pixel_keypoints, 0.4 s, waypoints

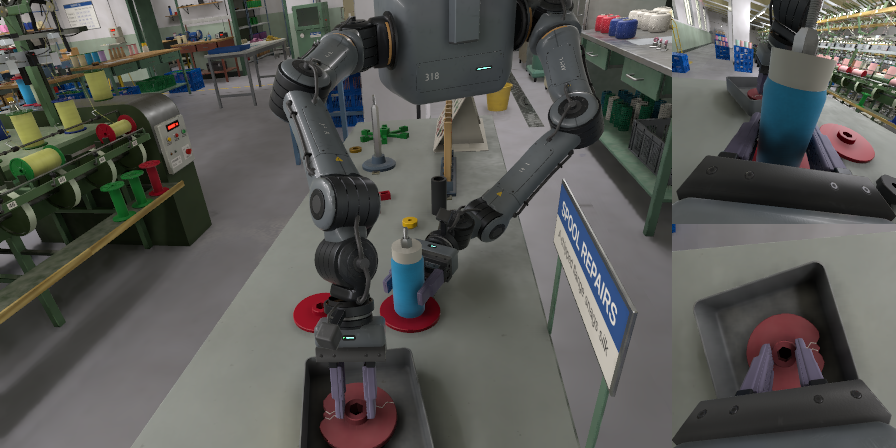R 28 257 601, 7 100 7, -99 6 14, 32. L 127 120 776, -61 51 -61, -78 -21 59, 61. Base. Camera 544, -12 -88 -47

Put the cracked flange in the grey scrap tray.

R513649505546773502492773508 L598542500551587496586605504 B500500500
